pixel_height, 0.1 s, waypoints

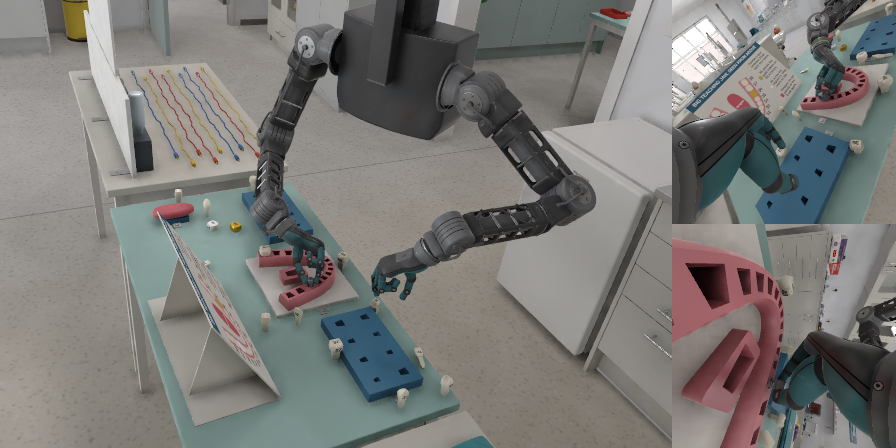R 31 1018 1272, 16 58 -80, 98 3 21, 6, tips 15 30 124, 16 58 126, 7 44 66, -10 42 58. L 210 912 1107, -1 100 -1, 100 1 -8, 28, tips 15 -17 124, 15 -77 125, 6 -44 74, -10 -40 66. Base. Camera 1082, 5 55 83, 100 -9 0

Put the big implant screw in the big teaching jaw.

R311277064500500499504t500497500i500503500m500501499r500500499 L389292170500499500501t500501500i500501500m500500500r500500500
